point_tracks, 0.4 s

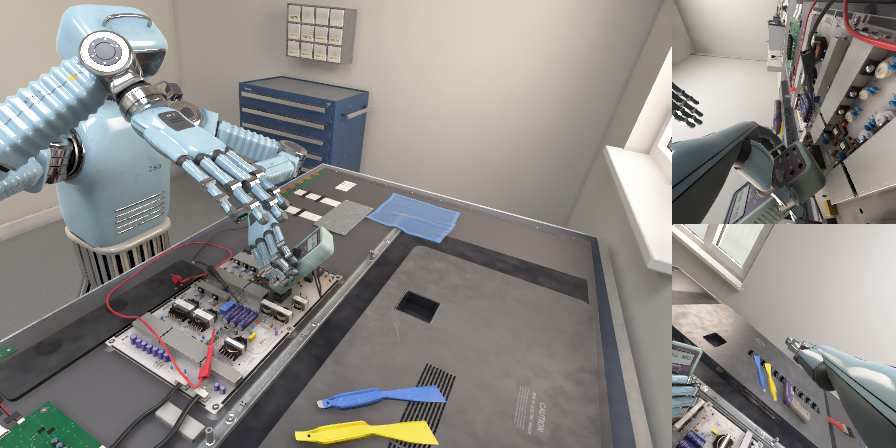R -184 -26 585, -9 87 48, 88 29 -37, 54, tips 58 140 61, 29 204 86, 5 217 92, -20 206 88, -45 176 76. L -105 96 837, 68 67 30, 2 -42 91, 77, tips 16 -39 130, 25 -132 128, 6 -133 127, -11 -134 122, -27 -131 106. Camera 1395, 8 -87 -48
0: (209.2, 128.7, 0.527)
1: (197.0, 199.6, 0.599)
2: (234.0, 212.8, 0.572)
3: (0.058, 0.140, 0.061)
4: (0.029, 0.204, 0.086)
5: (0.005, 0.217, 0.092)
6: (-0.020, 0.206, 0.088)
7: (-0.045, 0.176, 0.076)
10: (246.2, 230.1, 0.801)
11: (289.8, 255.7, 0.881)
12: (283.8, 278.8, 0.793)
13: (0.016, -0.039, 0.130)
14: (0.025, -0.132, 0.128)
15: (0.006, -0.133, 0.127)
16: (-0.011, -0.134, 0.122)
17: (-0.027, -0.131, 0.106)

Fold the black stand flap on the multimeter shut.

0: (208.4, 135.0, 0.535)
1: (195.4, 204.8, 0.604)
2: (233.7, 217.0, 0.581)
5: (0.005, 0.218, 0.092)
6: (-0.020, 0.206, 0.087)
10: (248.7, 219.0, 0.790)
11: (290.4, 249.2, 0.863)
12: (286.3, 266.9, 0.791)
13: (0.016, -0.056, 0.131)
14: (0.024, -0.117, 0.128)
15: (0.006, -0.125, 0.127)
16: (-0.011, -0.129, 0.122)
